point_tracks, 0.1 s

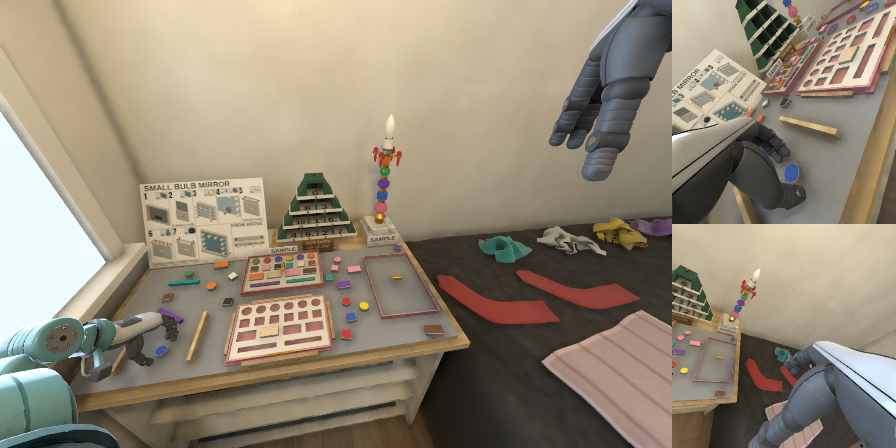R 234 -73 228, 0 84 54, 49 -47 73, 96, tips 15 -12 123, 21 106 124, 4 106 125. L -422 297 568, 1 83 56, -28 54 -80, 46, tips 15 -17 124, 21 -77 126, 4 -77 125. Base. Head 29 33. Camera 1361, 0 -84 -54
0: (674.6, -30.1, 0.163)
1: (597.2, 164.5, 0.185)
2: (564.7, 135.0, 0.270)
3: (0.015, -0.012, 0.123)
4: (0.021, 0.106, 0.124)
5: (0.004, 0.106, 0.125)
10: (135.0, 316.4, 0.502)
11: (146.6, 360.6, 0.542)
12: (170.3, 334.5, 0.595)
13: (0.015, -0.017, 0.124)
14: (0.021, -0.077, 0.126)
15: (0.004, -0.077, 0.125)
base: (0.000, 0.000, 0.000)
head: (0.514, 0.574)

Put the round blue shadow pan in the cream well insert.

10: (136.6, 318.5, 0.505)
11: (147.9, 362.2, 0.546)
12: (171.3, 336.1, 0.598)
